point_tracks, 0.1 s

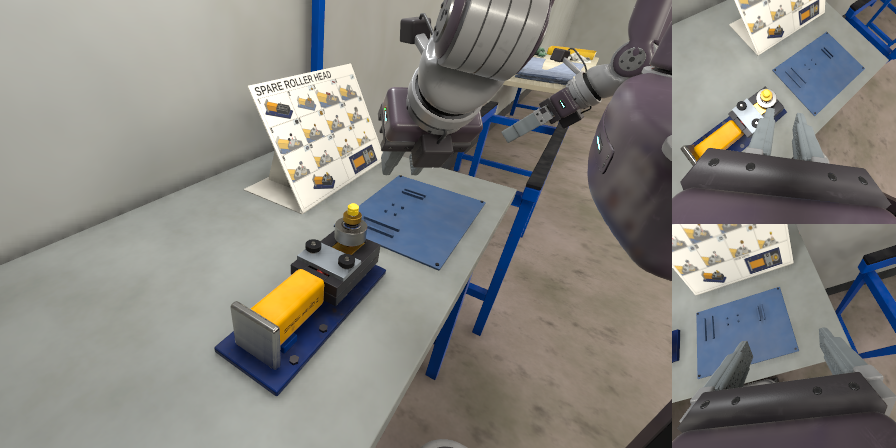R 404 -210 814, -56 35 75, 65 -38 66, 94. L 87 -82 481, -11 28 95, 99 -1 12, 28. Base. Camera 448, 6 -84 -54
0: (573.7, 95.5, 0.724)
1: (508.3, 133.9, 0.776)
2: (524.8, 123.4, 0.852)
10: (435.0, 107.7, 0.367)
11: (418.6, 161.1, 0.484)
12: (383.2, 160.8, 0.478)
base: (0.000, 0.000, 0.000)

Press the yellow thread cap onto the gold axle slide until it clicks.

done
